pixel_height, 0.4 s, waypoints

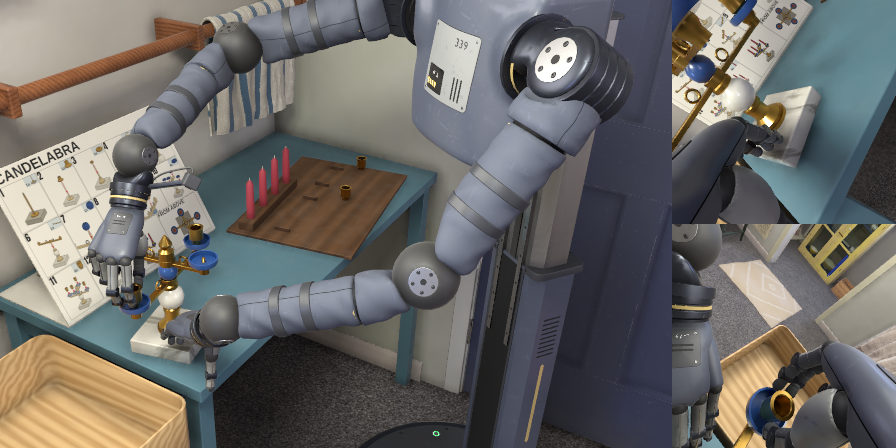R -318 701 997, 0 100 1, -16 1 -99, 33, tips 15 23 124, 24 71 126, 7 71 126, -10 40 66, -22 39 59. L -219 846 998, -16 98 9, 48 16 -86, 96, tips 15 12 123, 21 -106 124, 4 -107 125, -13 -107 122, -28 -104 102. Base. Camera 882, 1 49 87, 100 -3 0

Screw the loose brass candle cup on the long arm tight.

R132290182500432500500t500500500i500500500m499499500r500500500l500500500 L197359037500499500499t500500500i500501500m500501501 B500500500
